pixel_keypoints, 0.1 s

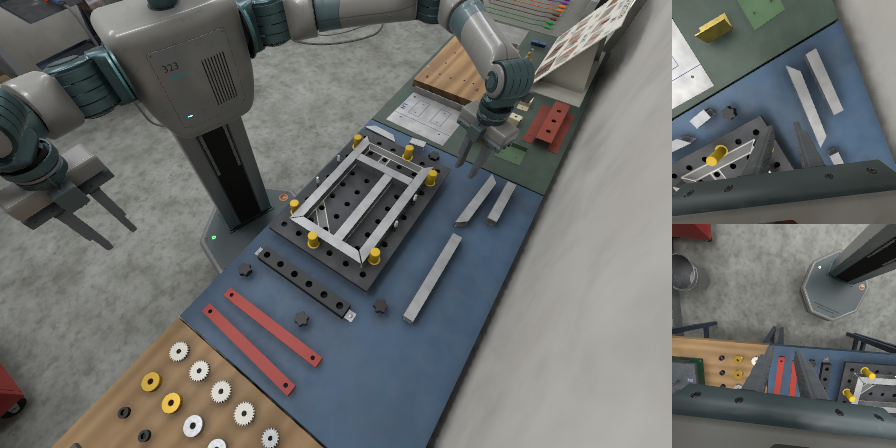R -407 17 587, 3 53 85, 63 -66 40, 38. L 351 -151 850, 2 53 85, 55 70 -45, 36. Base. Camera 755, -2 -53 -85

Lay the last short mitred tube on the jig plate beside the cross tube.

R234455500267528500295497500 L662376478652436482634419479 B500500500
